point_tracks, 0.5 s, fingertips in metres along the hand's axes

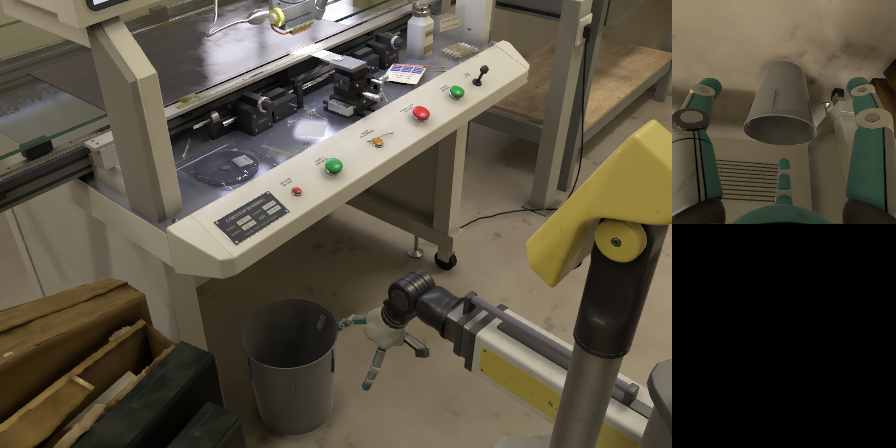R 73 275 1468, -29 59 75, -87 16 -46, 142, tips 0 -82 146, 72 41 147, -71 41 147. Camera 1432, -3 -82 -58
0: (388.0, 322.7, 1.377)
1: (399.2, 340.0, 1.505)
2: (336.2, 358.3, 1.430)
3 thumb: (0.000, -0.082, 0.146)
4 index: (0.072, 0.041, 0.147)
5 middle: (-0.071, 0.041, 0.147)

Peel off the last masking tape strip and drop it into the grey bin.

done
